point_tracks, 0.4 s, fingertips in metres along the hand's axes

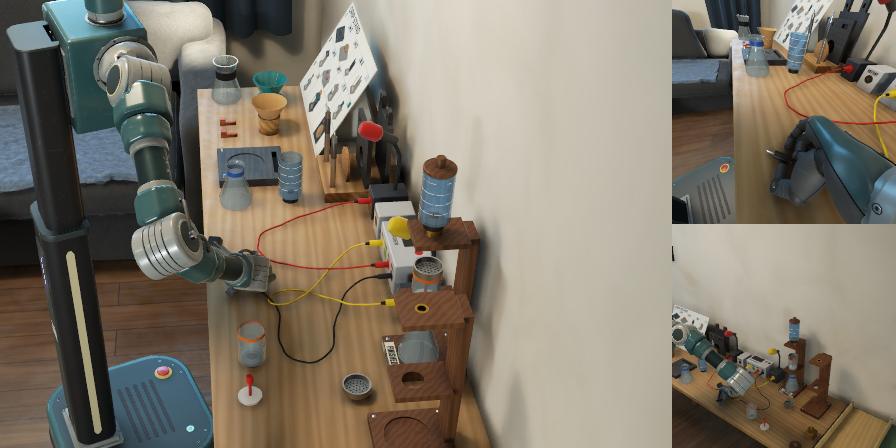R -221 137 2189, -45 53 72, 47 -54 70, 13, tips 18 28 105, 17 67 108, 6 43 74, -10 41 66, -22 39 60. Base. Camera 2175, 4 -80 -59
0: (257.8, 256.9, 2.103)
1: (232.9, 288.1, 2.177)
2: (240.8, 279.6, 2.200)
3 thumb: (0.018, 0.028, 0.105)
4 index: (0.017, 0.067, 0.108)
5 middle: (0.006, 0.043, 0.074)
6 ring: (-0.010, 0.041, 0.066)
7 little: (-0.022, 0.039, 0.060)
base: (0.000, 0.000, 0.000)

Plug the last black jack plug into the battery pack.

0: (257.6, 257.8, 2.103)
1: (233.4, 288.2, 2.180)
2: (240.0, 281.0, 2.199)
3 thumb: (0.017, 0.032, 0.106)
4 index: (0.017, 0.062, 0.108)
5 middle: (0.006, 0.044, 0.074)
7 little: (-0.021, 0.039, 0.059)
base: (0.000, 0.000, 0.001)
